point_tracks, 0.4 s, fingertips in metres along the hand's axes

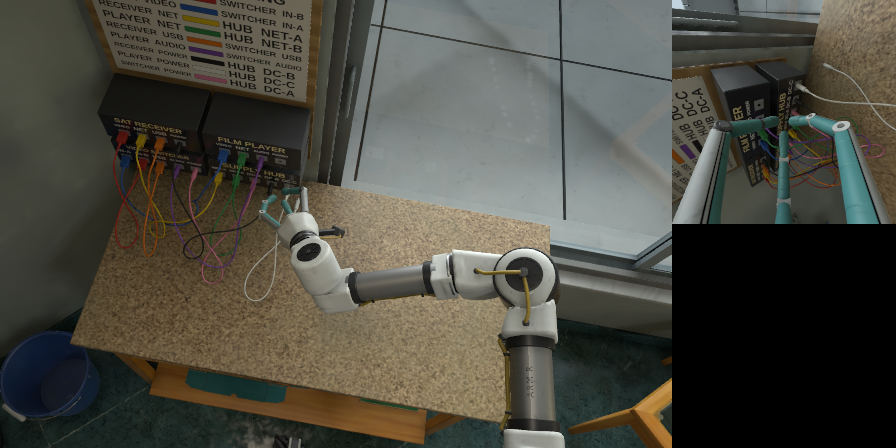R -123 -58 1274, -30 -47 83, -55 80 25, 17, tips 0 -15 200, 13 8 199, -13 8 199. Base. Camera 1419, 8 -44 -89
0: (292.9, 222.0, 1.174)
1: (284.5, 190.6, 1.269)
2: (275.9, 204.0, 1.279)
3 thumb: (0.000, -0.015, 0.200)
4 index: (0.013, 0.008, 0.199)
5 middle: (-0.013, 0.008, 0.199)
base: (0.000, 0.000, 0.000)

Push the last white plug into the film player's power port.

0: (311.4, 256.0, 1.167)
1: (301.5, 223.0, 1.264)
2: (295.9, 237.4, 1.276)
3 thumb: (0.000, -0.014, 0.200)
4 index: (0.013, 0.007, 0.200)
5 middle: (-0.013, 0.007, 0.199)
